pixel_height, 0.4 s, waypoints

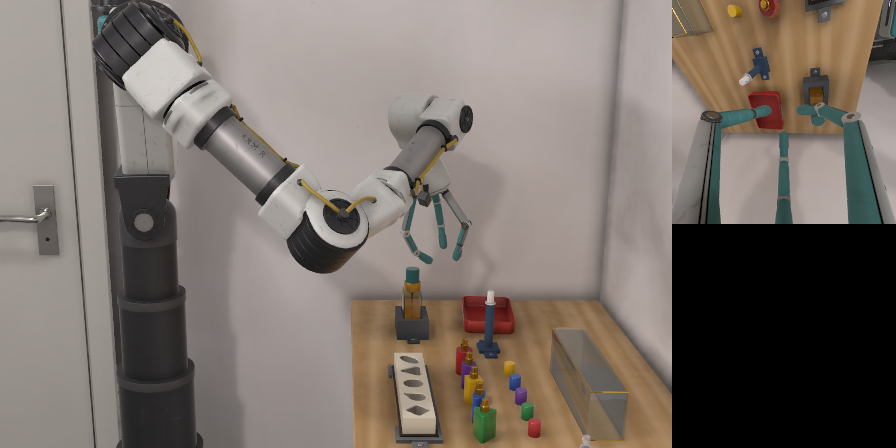R 202 502 1655, 23 93 28, -77 0 64, 45, tips 0 -29 200, 25 14 200, -25 14 199. Base. Camera 684, 0 26 97, 100 0 0

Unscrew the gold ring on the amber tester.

R411257155474552534500t500499499i500500500m500500500 B500500500
